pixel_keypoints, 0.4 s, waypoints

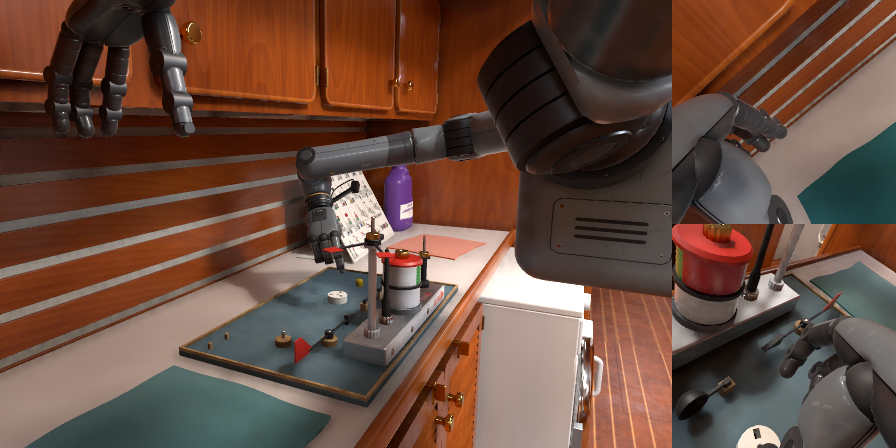R 5 93 1049, 25 96 16, -10 18 -98, 37, tips 17 10 114, 27 83 116, 6 44 75, -13 40 67. L -182 -93 436, 0 98 20, 87 10 -49, 96, tips 17 13 122, 29 -106 123, 6 -107 125, -18 -107 121. Base. Camera 390, -1 -98 -20

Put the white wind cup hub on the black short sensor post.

R478517525492586522489597530t500501500i500500500m500500500r500500499 L289140500345346500262347500 B500500500
